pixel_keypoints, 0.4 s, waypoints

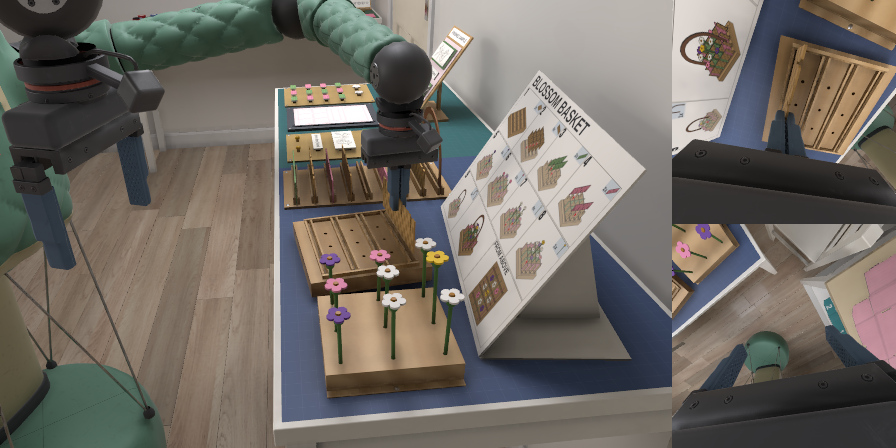R -217 -3 534, 3 87 49, -26 48 -84, 110. L 100 -36 928, 3 87 49, -98 12 -16, 1. Camera 516, -3 -87 -48

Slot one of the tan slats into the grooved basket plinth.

R236306501 L562359502555465503565463502
